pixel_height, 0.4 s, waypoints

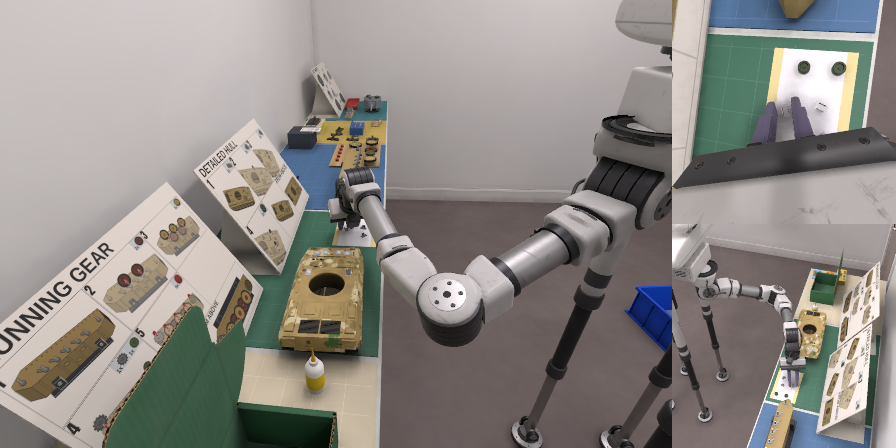R 8 510 870, -13 82 56, 98 1 20, 21. Camera 528, -2 50 86, 100 4 0

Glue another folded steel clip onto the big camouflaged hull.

R345224017500500500479
